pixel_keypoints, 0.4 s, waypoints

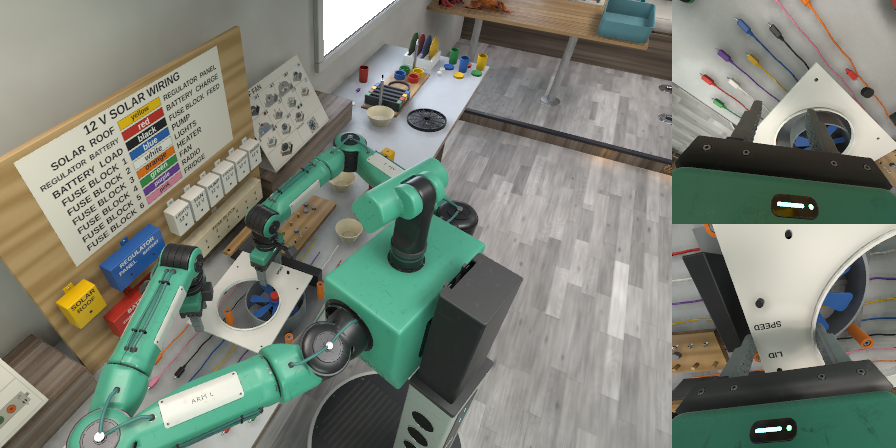R -192 140 1326, 0 71 71, -41 64 -65, 75. L -337 229 1120, -1 72 70, -11 -69 71, 56. Base. Camera 1160, 1 -71 -70

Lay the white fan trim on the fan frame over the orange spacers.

R442521523452548519438578524 L354591500366617500363655500
